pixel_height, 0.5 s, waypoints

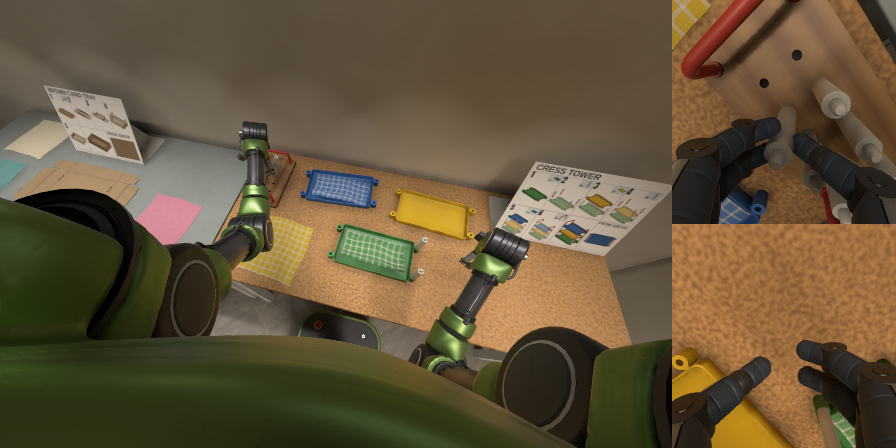R 452 723 247, 0 100 1, -74 0 -67, 20, tips 0 -19 145, 12 18 146, -12 18 146. L -289 739 640, 4 100 -7, -51 8 85, 8, tips 0 13 145, 12 -11 146, -12 -13 147. Base. Camera 845, 0 89 46, 100 0 0

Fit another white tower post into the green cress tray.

R469257123t500500500i500500500m500500500 L266160173500502500492t500478489i500516492m500520491 B500500500
